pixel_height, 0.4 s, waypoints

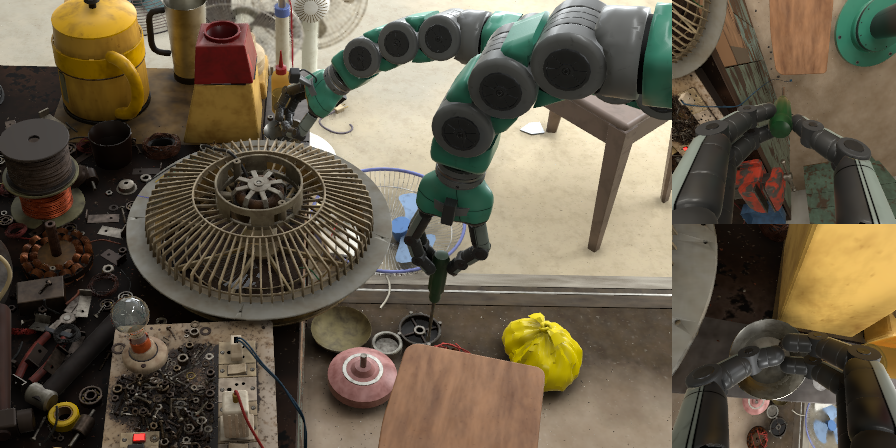R -74 1120 1501, -67 74 10, -15 -26 96, 0, tips 0 -8 129, 12 6 131, -12 3 129. L 162 891 906, -4 100 1, 95 4 -32, 12, tips 0 14 145, 12 -16 146, -12 -13 146. Camera 1163, 2 67 74, 100 -3 0

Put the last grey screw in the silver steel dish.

R280125040500500500501t500499500i500502500m500502500 L442261272500500500489t500482492i500518492m500513495
